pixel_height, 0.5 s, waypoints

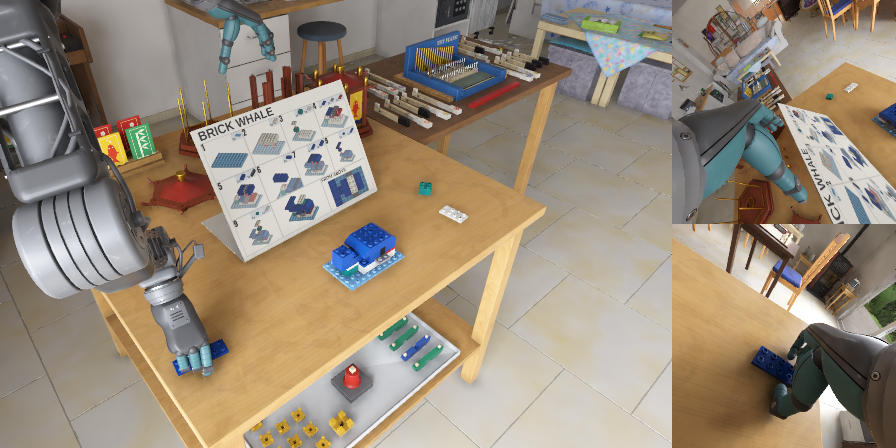R -246 751 541, 0 100 0, 54 0 -84, 28, tips 16 17 107, 16 76 107, 6 44 74, -10 41 66. L -182 368 1001, 0 100 0, -76 0 -65, 96, tips 15 12 123, 21 -106 124, 4 -106 125, -13 -107 122. Base. Camera 747, 0 62 78, 100 0 0

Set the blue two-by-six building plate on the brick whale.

R199360000500500500490t501505500i501491501m500500499r500500499 L247060379 B500500500
